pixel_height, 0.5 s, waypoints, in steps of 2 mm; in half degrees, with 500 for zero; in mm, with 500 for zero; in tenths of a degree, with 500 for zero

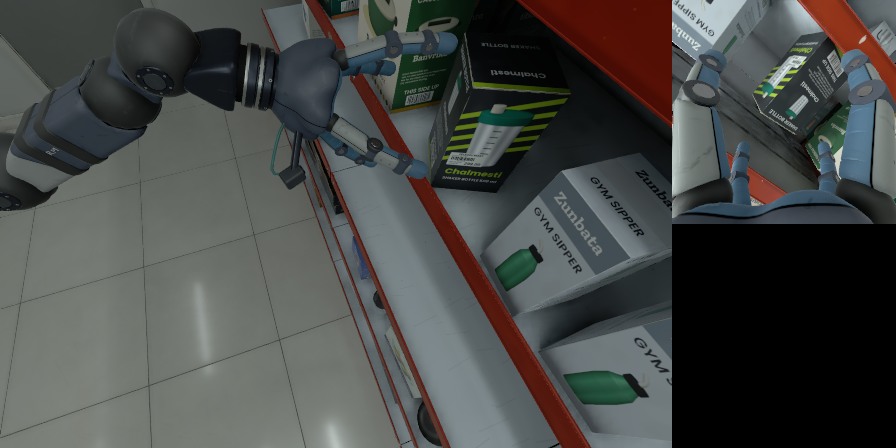R 74 259 300, 94 34 9, -10 0 100, 150, tips 0 -86 147, 86 0 147, 0 86 147, -86 0 147. Base. Camera 1584, 0 87 50, 100 0 0

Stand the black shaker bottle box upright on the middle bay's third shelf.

R396121656i500500500m500500500r500500500 B500500500
